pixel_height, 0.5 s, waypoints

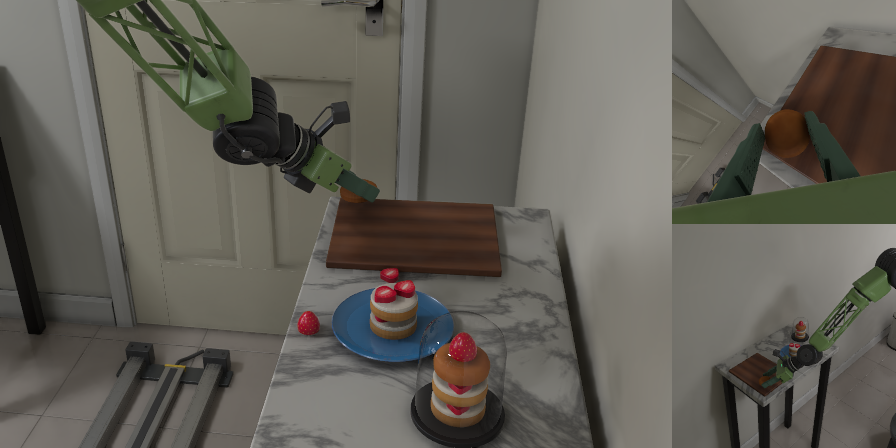R 34 554 1071, 65 63 43, 55 0 -83, 53. Base. Camera 604, 0 50 87, 100 1 0

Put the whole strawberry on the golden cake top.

R382217101500512500499 B500500500
